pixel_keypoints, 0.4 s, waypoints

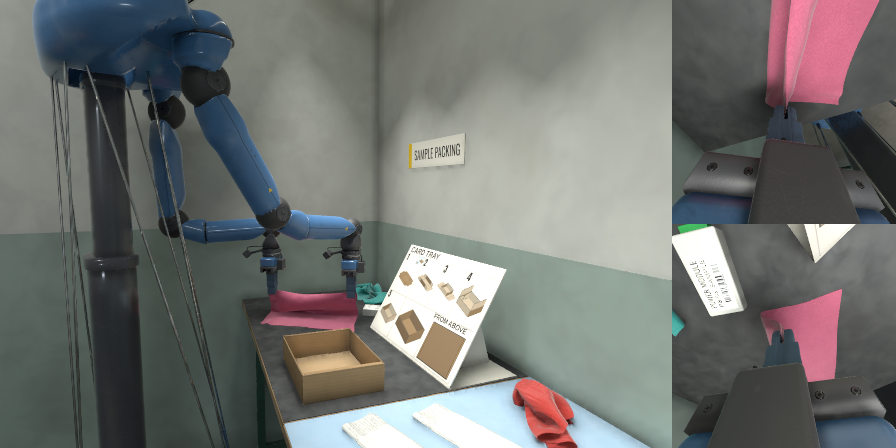R 52 237 1357, 1 99 10, -22 10 -97, 3. L -225 235 1420, 1 100 10, -22 10 -97, 3. Base. Camera 462, -1 -100 -10

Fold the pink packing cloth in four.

R513565475515615482513620475 L432560476432612476435608484 B500500500
